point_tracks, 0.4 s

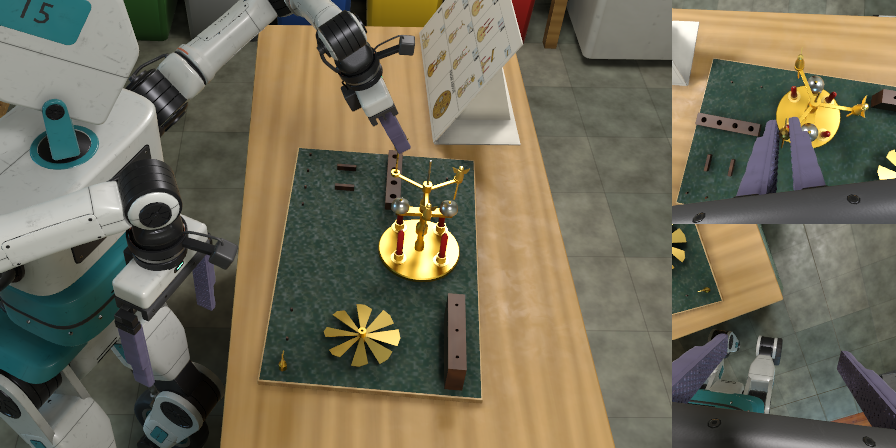R -208 146 1156, -2 69 72, -47 63 -62, 128. L 112 -145 1553, 40 56 73, 23 71 -67, 13. Base. Camera 2137, 2 -69 -72
0: (164.0, 275.6, 1.070)
1: (206.6, 296.7, 1.202)
2: (140.7, 377.5, 1.110)
10: (374.1, 94.4, 1.465)
11: (401.8, 146.0, 1.542)
12: (396.4, 133.8, 1.564)
base: (0.000, 0.000, 0.000)

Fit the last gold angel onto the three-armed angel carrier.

10: (373.1, 107.4, 1.485)
11: (399.9, 156.7, 1.563)
12: (395.6, 146.6, 1.582)
